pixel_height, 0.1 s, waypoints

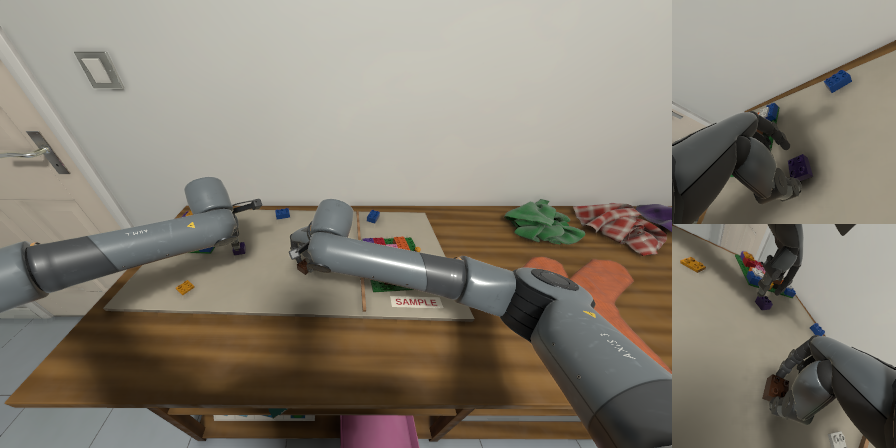R -82 468 440, 0 100 0, -60 0 80, 15, tips 16 24 124, 25 67 125, 6 44 72, -13 40 64. L -289 441 504, 0 100 0, 46 0 -89, 27, tips 17 -16 124, 26 -76 125, 6 -44 75, -13 -40 67. Base. Head 3 38. Camera 505, 0 61 79, 100 0 0

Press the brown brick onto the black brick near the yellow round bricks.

R305257051500501500486t501509498i499490498m500500498r500500497 L233238065500500500499t500499499i501501500m500500500r500500499 B500500500 E497500
